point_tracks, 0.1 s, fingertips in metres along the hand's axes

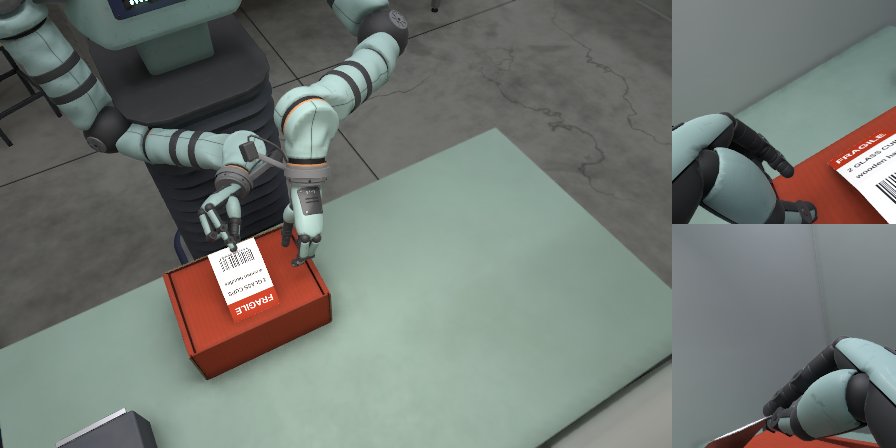R -163 35 750, 36 90 -24, -68 8 -73, 0, tips 8 35 104, 15 40 105, 5 37 59. L -69 42 736, -34 64 69, -44 -76 48, 15, tips 13 -20 105, 13 -58 105, 6 -37 62. Base. Camera 800, -2 -58 -82
0: (208.6, 178.0, 0.778)
1: (236.6, 244.3, 0.757)
2: (225.9, 245.8, 0.743)
3 thumb: (0.008, 0.035, 0.104)
4 index: (0.015, 0.040, 0.105)
5 middle: (0.005, 0.037, 0.059)
10: (314.4, 197.7, 0.653)
11: (285.7, 241.3, 0.745)
12: (294.6, 258.9, 0.728)
13 thumb: (0.013, -0.020, 0.105)
14 index: (0.013, -0.058, 0.105)
15 middle: (0.006, -0.037, 0.062)
base: (0.000, 0.000, 0.000)

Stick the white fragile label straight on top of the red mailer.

0: (209.1, 180.4, 0.787)
1: (236.9, 246.8, 0.772)
2: (226.5, 248.6, 0.757)
3 thumb: (0.012, 0.040, 0.103)
4 index: (0.015, 0.036, 0.104)
10: (301.1, 207.0, 0.656)
11: (274.3, 249.3, 0.747)
12: (282.8, 266.9, 0.731)
13 thumb: (0.012, -0.021, 0.104)
